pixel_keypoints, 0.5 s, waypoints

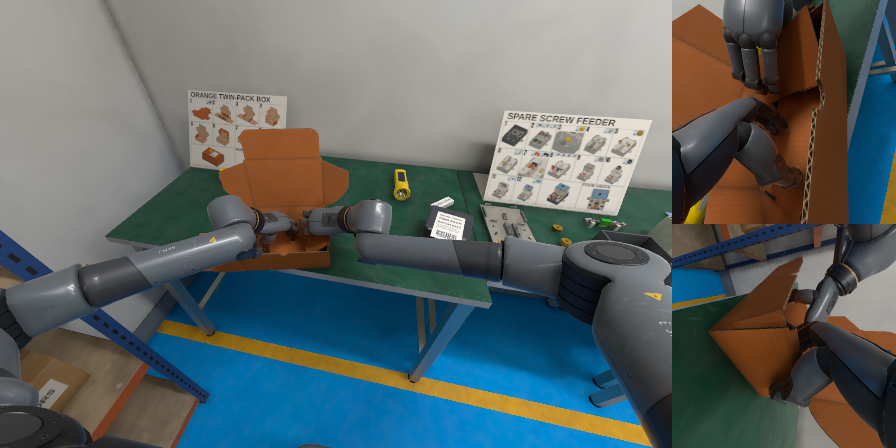R -41 13 715, -8 8 99, -100 -6 -8, 48, tips 17 18 123, 27 85 125, 6 81 125, -15 77 121. L -165 53 726, -15 57 81, -74 48 -47, 67, tips 16 -5 123, 27 -89 124, 6 -89 124, -16 -90 121. Base. Head 9 43. Camera 1353, 0 -73 -68

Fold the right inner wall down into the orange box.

R487505519497510514478508518t500501501i500494500m500500500r500500500 L440494510428542507456517510t500500500i500500500m500500500r500500500 B500500500 E501500
